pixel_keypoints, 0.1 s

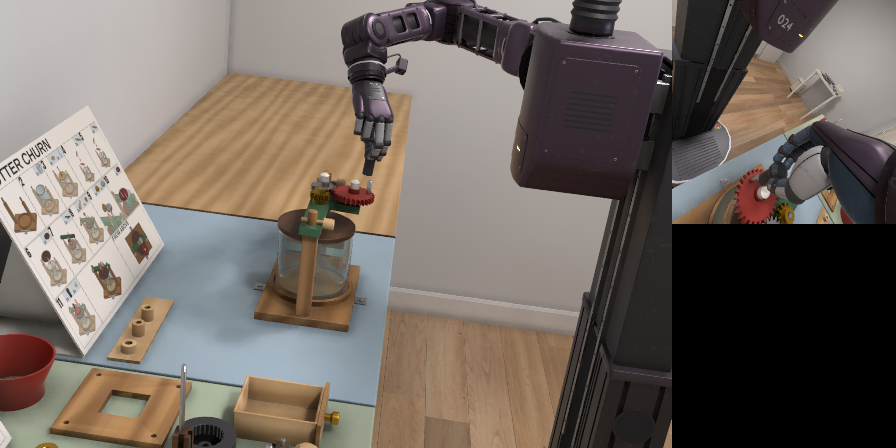R 62 -123 1463, -16 91 39, 31 42 -86, 17, tips 12 23 104, 20 52 106, 5 53 105, -9 36 47, -18 35 43. Base. Camera 710, 10 -92 -38

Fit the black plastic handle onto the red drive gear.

R550294501535392496540399505t502515495i498490497m500493497r500500500l500500500 B500500500
